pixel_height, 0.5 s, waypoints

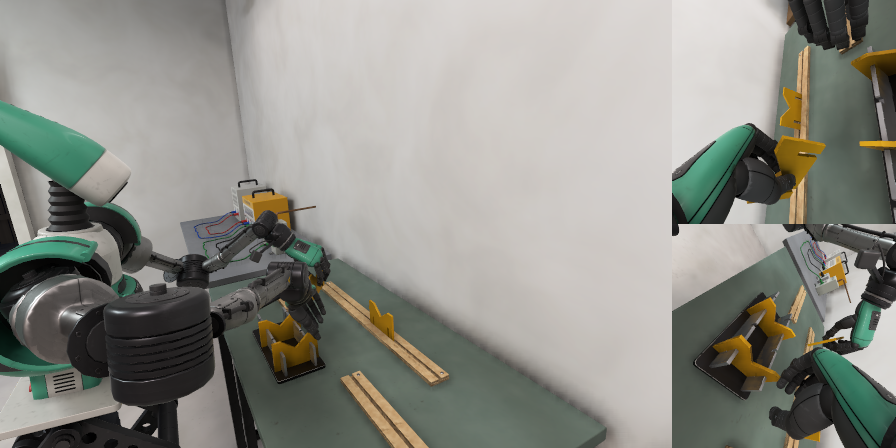R -87 440 757, 38 92 13, -36 1 93, 24, tips 15 27 124, 21 66 125, 4 67 125, -12 67 121, -28 69 109. L -87 416 984, 18 91 36, -91 1 43, 1, tips 15 -39 124, 20 -55 125, 4 -54 125, -13 -52 121, -27 -51 109. Base. Camera 548, -2 25 97, 100 8 0

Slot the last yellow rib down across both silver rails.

R356321122501565500501t500500500i500500500m500500500r500500500l500501500 L292297131498566501499t502480492i499513494m501503499r501503499l500500500 B500500500
